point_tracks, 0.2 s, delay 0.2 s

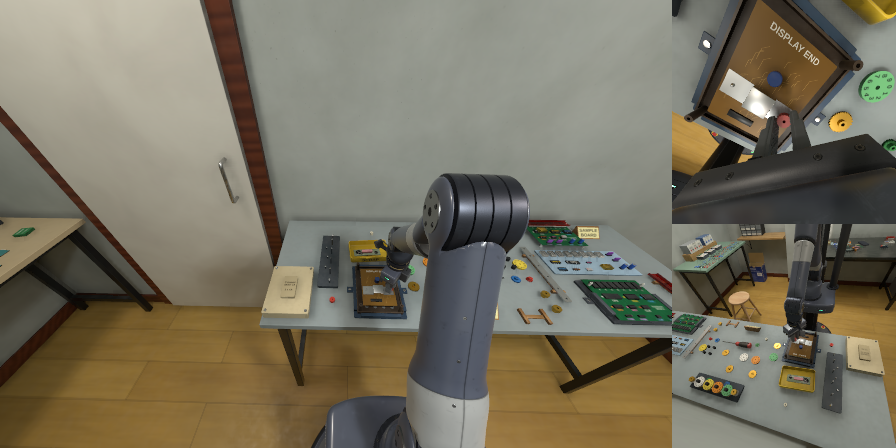R 186 213 762, 0 76 65, 63 -50 59, 19. Base. Camera 1505, 0 -77 -64
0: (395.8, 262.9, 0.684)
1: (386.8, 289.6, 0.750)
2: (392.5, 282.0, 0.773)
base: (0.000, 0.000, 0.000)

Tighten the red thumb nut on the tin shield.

0: (395.6, 262.7, 0.684)
1: (384.8, 285.7, 0.762)
2: (394.6, 285.8, 0.761)
